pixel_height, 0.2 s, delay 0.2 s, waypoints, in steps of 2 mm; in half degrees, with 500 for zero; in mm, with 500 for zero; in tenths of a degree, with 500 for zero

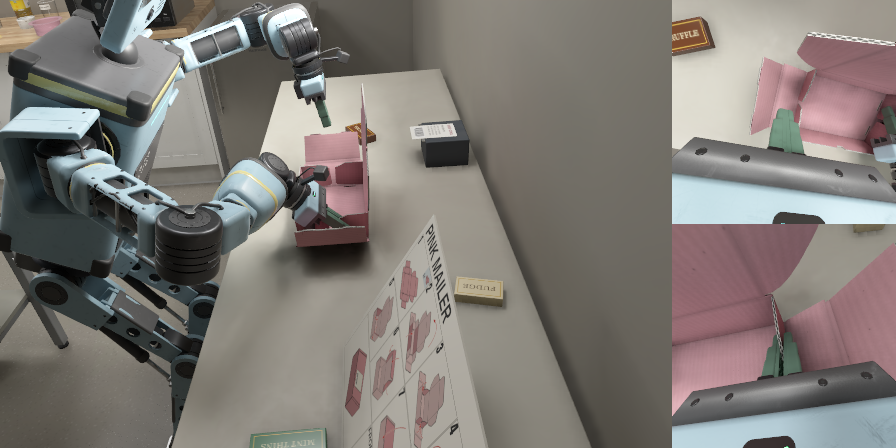R -38 663 934, 72 70 2, 2 1 -100, 2. L -73 537 1209, 20 98 0, 1 0 -100, 0. Base. Camera 1537, -5 57 82, 100 9 0

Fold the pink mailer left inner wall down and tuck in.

R346232430500501502501 L328116500500500483504 B500500500
